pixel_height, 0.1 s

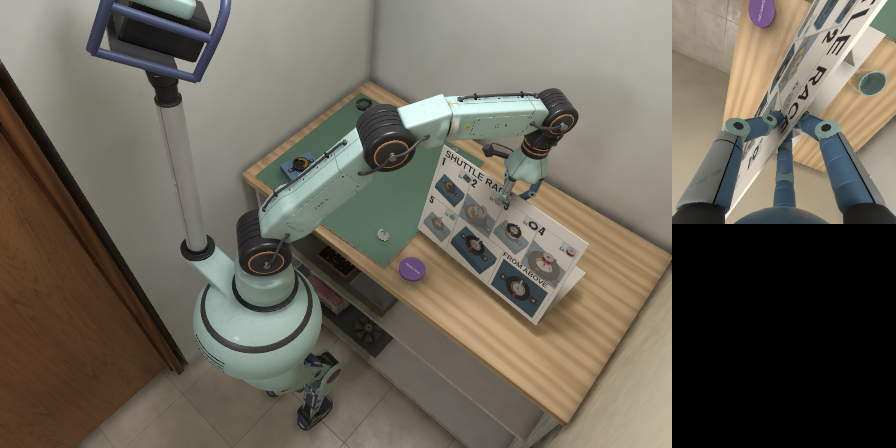R 412 968 777, -10 99 -8, 77 13 63, 0, tips 0 -9 147, 6 5 146, -6 5 146. Base. Camera 1281, 0 81 59, 100 0 0

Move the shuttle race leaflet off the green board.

R517207304500501499501t500513493i485490489m514490489 B500500500
